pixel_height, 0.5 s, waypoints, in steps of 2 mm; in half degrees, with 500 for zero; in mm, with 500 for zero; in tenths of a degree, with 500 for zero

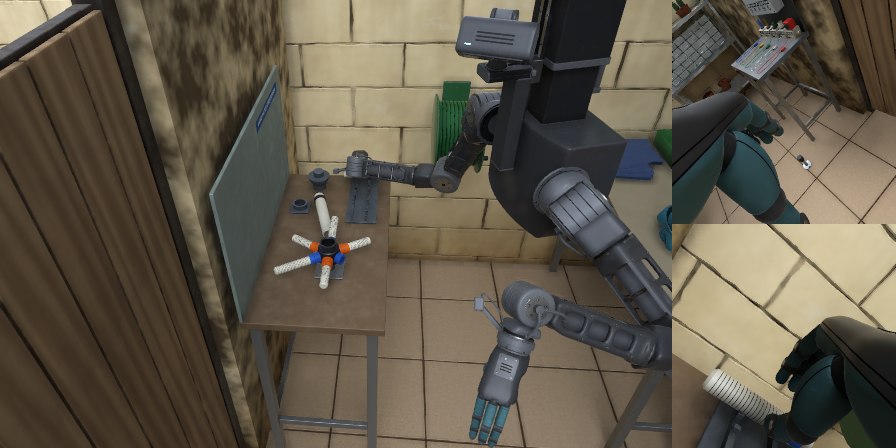R 47 1168 1822, 12 89 44, 9 -45 89, 33, tips 15 23 124, 21 71 126, 4 71 125, -12 71 121. L 243 891 541, -5 100 -2, 45 3 89, 96, tips 15 12 123, 21 -106 124, 4 -106 125, -13 -107 122. Base. Camera 2054, -3 62 78, 100 4 0

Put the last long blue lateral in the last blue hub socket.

R360173422500500500498t500502500i500497500m500497500r500497500 L484408581 B500500500
